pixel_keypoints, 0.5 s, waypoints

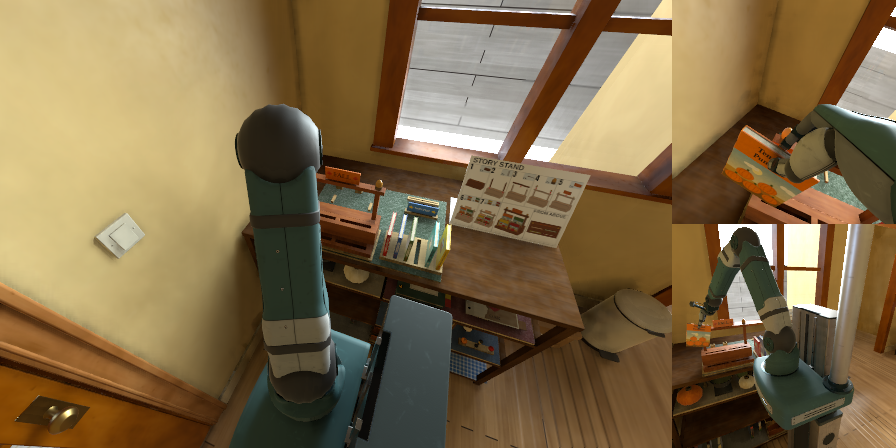R -131 -166 886, -35 41 84, 37 -76 53, 2, tips 17 34 124, 16 58 125, 7 45 63. Base. Head -70 47. Camera 843, 0 -68 -73

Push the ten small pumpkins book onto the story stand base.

R488430490481452510483448501t501513496i502487496 B500500500 E502500
